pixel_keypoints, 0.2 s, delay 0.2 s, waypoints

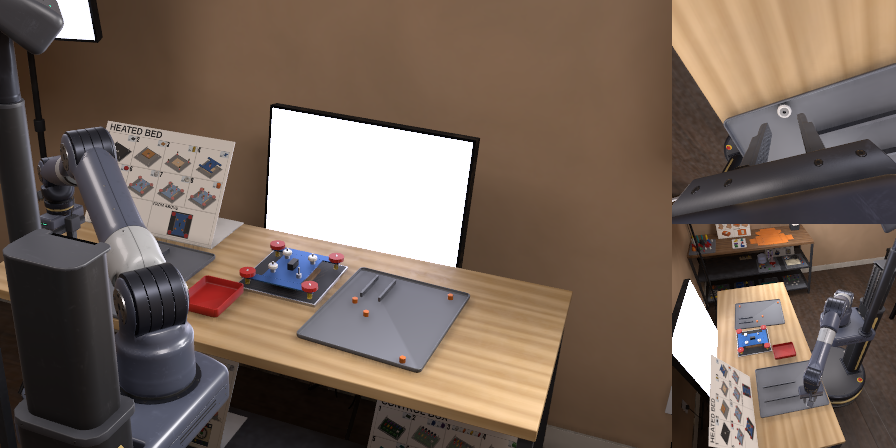R -675 77 1970, -3 91 41, 43 -36 83, 40. Base. Camera 976, 3 -91 -42

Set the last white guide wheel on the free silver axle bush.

R227485502223558503239544503 B500500500
